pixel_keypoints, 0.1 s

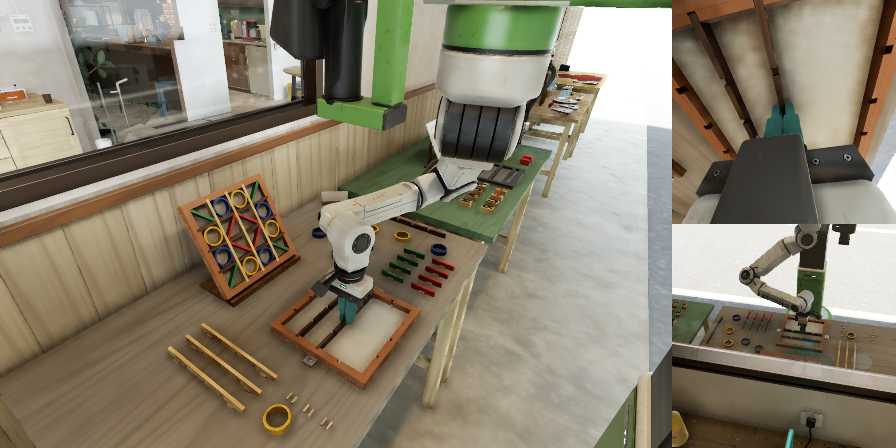R 27 216 864, -2 86 51, 81 32 -50, 6. Base. Camera 650, 2 -86 -51

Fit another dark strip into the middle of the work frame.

R513575501503630505518641496
